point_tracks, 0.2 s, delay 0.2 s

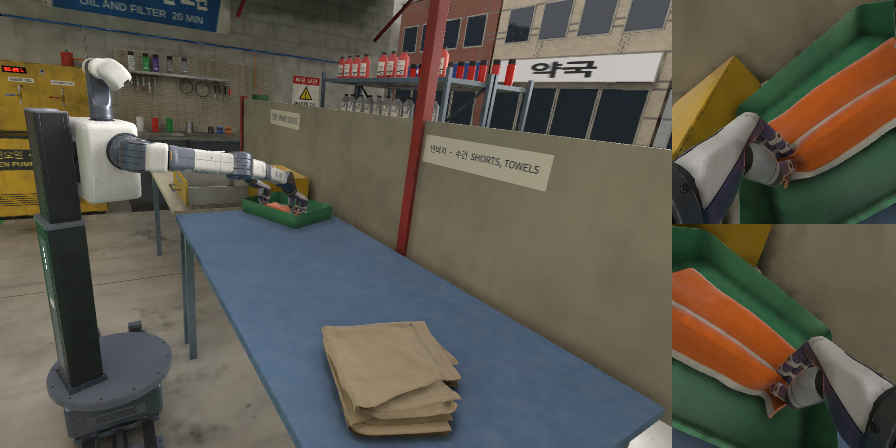R -199 -50 1887, -9 93 37, 59 -25 77, 5, tips 18 31 125, 22 51 126, 3 50 127, -13 47 122, -27 49 110. L -373 -104 2013, -1 95 31, -65 23 -72, 5, tips 16 -31 125, 21 -50 126, 3 -50 127, -13 -48 122, -28 -49 109. Base. Camera 580, 8 -95 -30
0: (295.7, 189.3, 1.843)
1: (292.8, 213.3, 1.877)
2: (296.2, 212.2, 1.896)
3: (0.018, 0.031, 0.125)
4: (0.022, 0.051, 0.126)
5: (0.003, 0.050, 0.127)
6: (-0.013, 0.047, 0.122)
7: (-0.027, 0.049, 0.110)
10: (262.6, 180.5, 1.976)
11: (261.9, 203.6, 2.004)
12: (265.6, 202.7, 2.022)
13: (0.016, -0.031, 0.125)
14: (0.021, -0.050, 0.126)
15: (0.003, -0.050, 0.127)
16: (-0.013, -0.048, 0.122)
17: (-0.028, -0.049, 0.109)
base: (0.000, 0.000, 0.000)

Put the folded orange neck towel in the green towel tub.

0: (296.4, 191.6, 1.849)
1: (293.5, 215.4, 1.885)
2: (296.3, 214.5, 1.900)
3: (0.020, 0.071, 0.106)
4: (0.018, 0.027, 0.113)
5: (0.005, 0.037, 0.120)
6: (-0.012, 0.047, 0.121)
10: (263.1, 182.5, 1.983)
11: (262.5, 205.4, 2.012)
12: (265.5, 204.7, 2.026)
13: (0.020, -0.071, 0.106)
14: (0.018, -0.027, 0.113)
15: (0.005, -0.036, 0.119)
16: (-0.013, -0.047, 0.121)
